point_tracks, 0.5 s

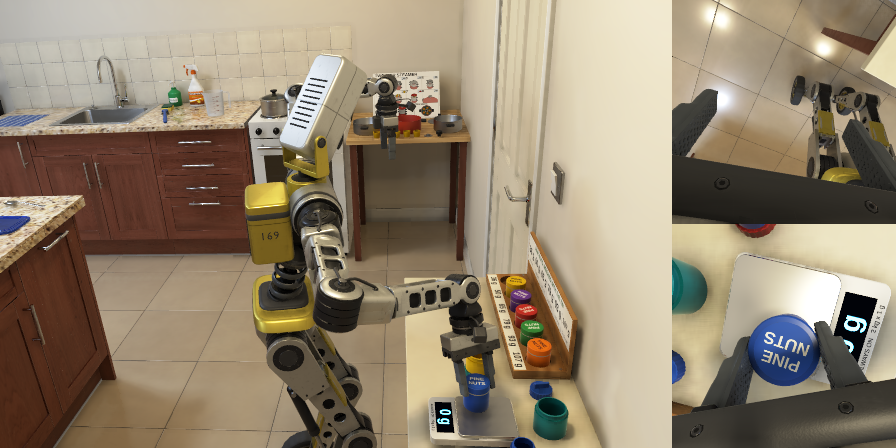R 296 339 1237, 18 98 8, -94 19 -29, 52. L 168 -239 1913, 6 91 41, 14 40 -91, 110. Base. Camera 920, -6 -91 -41
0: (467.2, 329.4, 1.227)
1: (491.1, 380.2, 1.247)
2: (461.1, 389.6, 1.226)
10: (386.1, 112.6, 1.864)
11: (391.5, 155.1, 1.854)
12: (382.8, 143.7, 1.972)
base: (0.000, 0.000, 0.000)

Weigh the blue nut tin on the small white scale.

0: (467.3, 332.1, 1.230)
1: (489.1, 383.4, 1.249)
2: (463.3, 391.4, 1.231)
